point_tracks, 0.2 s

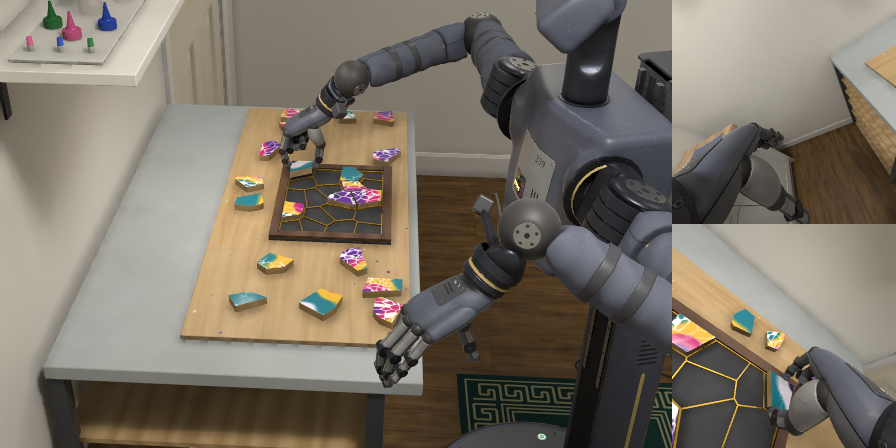R -74 -130 2009, -1 84 54, -100 -4 5, 26, tips 15 18 124, 15 74 125, 7 45 63, -10 42 56, -22 42 51. L 117 173 1187, -1 84 54, 98 -10 17, 96, tips 15 12 123, 21 -106 124, 4 -106 125, -13 -107 122, -28 -104 102. Base. Camera 1867, 1 -84 -54
0: (299.7, 111.9, 1.944)
1: (311.2, 163.0, 2.008)
2: (289.7, 162.2, 2.010)
3: (0.015, 0.018, 0.124)
4: (0.015, 0.074, 0.125)
5: (0.007, 0.045, 0.063)
6: (-0.010, 0.042, 0.056)
7: (-0.022, 0.042, 0.051)
10: (433.8, 282.9, 1.122)
11: (471.2, 353.4, 1.197)
12: (383.1, 365.0, 1.177)
13: (0.015, 0.012, 0.123)
14: (0.021, -0.106, 0.124)
15: (0.004, -0.106, 0.125)
16: (-0.013, -0.107, 0.122)
17: (-0.028, -0.104, 0.102)
base: (0.000, 0.000, 0.000)

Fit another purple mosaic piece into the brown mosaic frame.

0: (299.4, 114.3, 1.948)
1: (307.4, 165.2, 2.011)
2: (292.9, 164.6, 2.013)
3: (0.015, 0.024, 0.124)
4: (0.015, 0.068, 0.125)
6: (-0.011, 0.042, 0.056)
7: (-0.022, 0.042, 0.050)
10: (433.8, 283.0, 1.122)
11: (471.1, 353.5, 1.197)
12: (383.1, 365.1, 1.177)
